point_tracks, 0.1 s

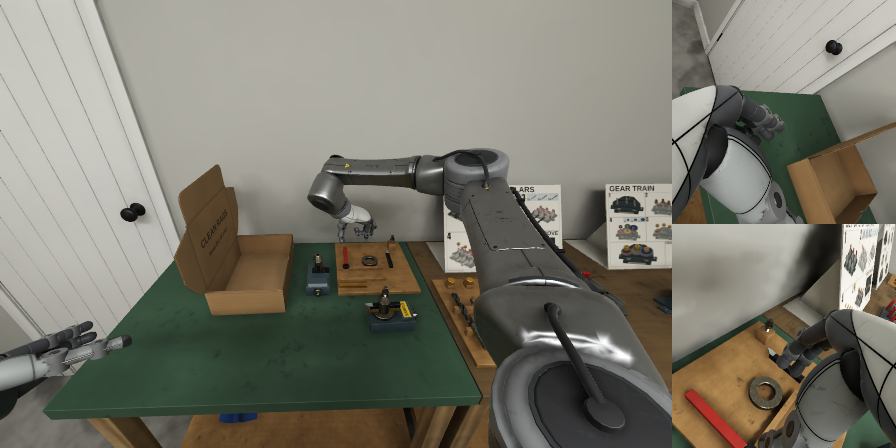R 58 39 819, -5 73 68, 94 -19 28, 67, tips 12 10 134, 25 93 136, 7 93 135, -11 43 71. L -341 160 360, 46 -16 88, 86 -16 -48, 104, tips 9 10 133, 25 -112 135, 6 -113 135, -11 -113 131. Base. Camera 573, 0 -87 -48
0: (356.9, 206.3, 0.738)
1: (340.5, 237.7, 0.807)
2: (364.9, 232.2, 0.831)
3: (0.012, 0.010, 0.134)
4: (0.025, 0.093, 0.136)
5: (0.007, 0.093, 0.135)
6: (-0.011, 0.043, 0.071)
10: (-53.7, 399.1, 0.255)
11: (117.1, 337.2, 0.330)
12: (81.6, 332.5, 0.390)
13: (0.009, 0.010, 0.133)
14: (0.025, -0.112, 0.135)
15: (0.006, -0.113, 0.135)
16: (-0.011, -0.113, 0.131)
base: (0.000, 0.000, 0.000)

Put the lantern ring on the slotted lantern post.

0: (366.8, 204.2, 0.770)
1: (351.8, 237.8, 0.826)
2: (375.1, 232.3, 0.853)
3: (0.011, 0.010, 0.134)
5: (0.007, 0.093, 0.136)
10: (-53.1, 398.7, 0.256)
11: (117.2, 336.9, 0.331)
12: (81.7, 332.3, 0.390)
